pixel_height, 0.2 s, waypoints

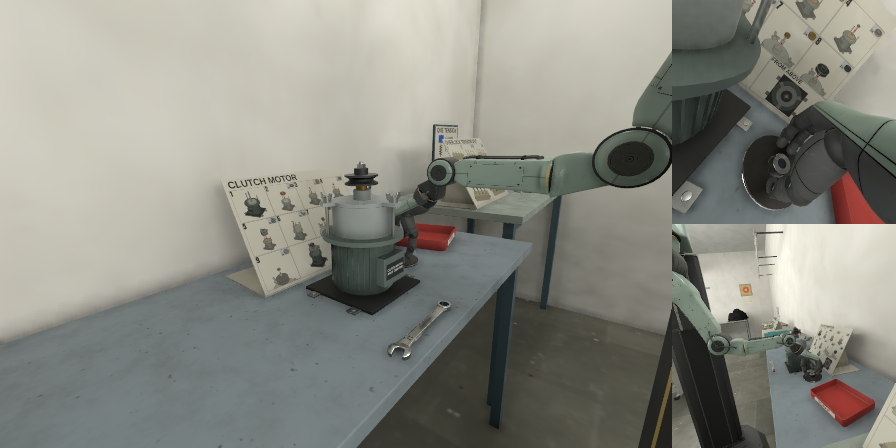R 170 304 871, 0 100 0, -73 0 68, 48, tips 19 23 148, 31 90 150, 8 90 150, -13 48 80. Base. Camera 337, -1 24 97, 100 4 0

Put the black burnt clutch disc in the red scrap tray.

R397251029500500500501t500501500r500501499 B500500500
